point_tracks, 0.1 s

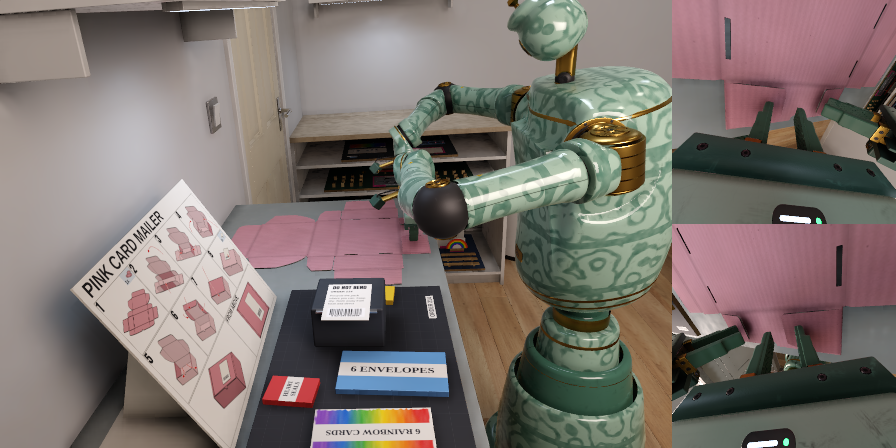R 190 -22 1389, 4 99 -12, 9 12 99, 30. L 185 14 1294, 10 61 79, 3 -79 61, 30. Base. Camera 546, -7 -92 -37
0: (406.1, 168.5, 1.403)
1: (409.2, 212.9, 1.364)
2: (408.3, 215.5, 1.414)
10: (412.8, 196.3, 1.200)
11: (411.5, 220.3, 1.310)
12: (412.8, 237.2, 1.279)
base: (0.000, 0.000, 0.000)

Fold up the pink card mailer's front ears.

0: (406.1, 169.2, 1.403)
1: (409.1, 213.7, 1.364)
2: (408.2, 216.3, 1.413)
10: (412.8, 197.2, 1.201)
11: (411.4, 221.2, 1.311)
12: (412.6, 238.0, 1.280)
